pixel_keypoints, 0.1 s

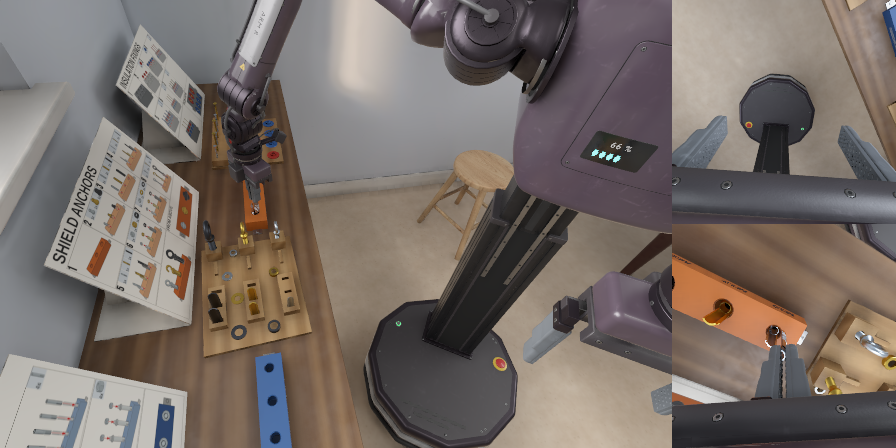R -206 -71 889, -5 67 74, 69 56 -46, 3. L 258 148 348, -5 66 75, -92 -32 23, 110. Base. Camera 730, 5 -66 -75

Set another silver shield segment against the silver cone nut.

R412402507417455504420460508 L853638500690683500832764500 B500500500
